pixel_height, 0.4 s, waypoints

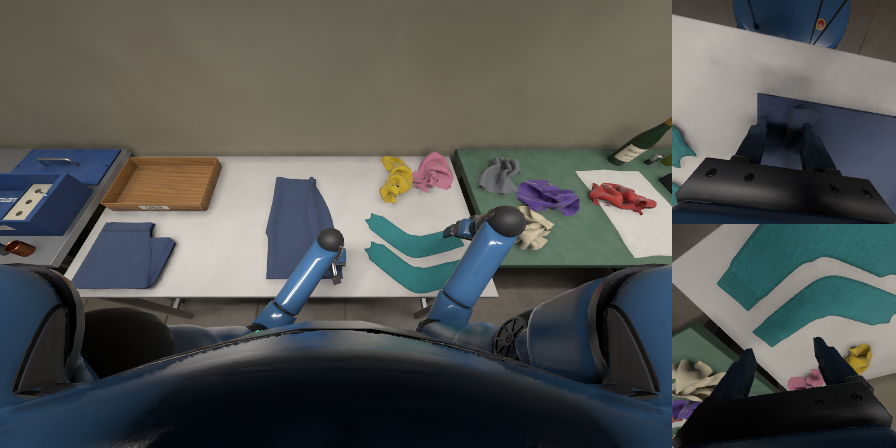R 408 659 331, 8 95 30, -97 -1 26, 80. L -15 800 278, 0 100 0, -100 0 0, 45. Base. Head 0 60. Camera 821, 0 87 50, 100 0 0

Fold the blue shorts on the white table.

R459236162 L339266020500500500499 B500500500
